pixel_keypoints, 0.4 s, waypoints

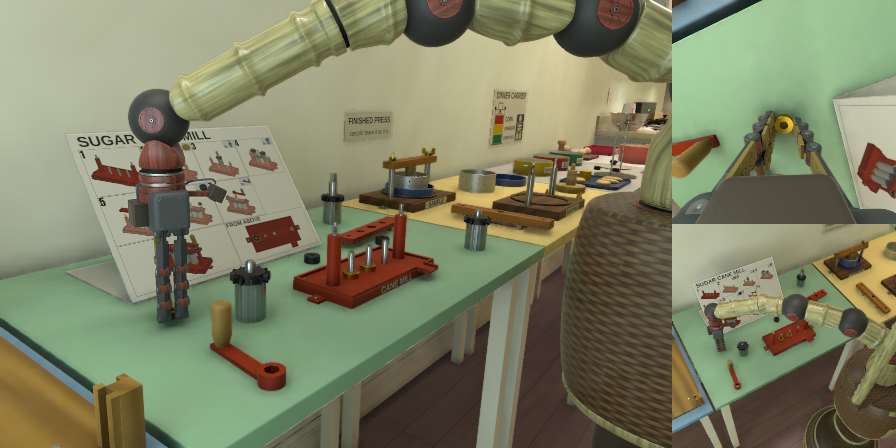R -257 121 821, -3 97 24, -55 -22 81, 29. Base. Camera 355, 3 -97 -25

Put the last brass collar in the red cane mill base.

R335433487343556492334545483 B500500500
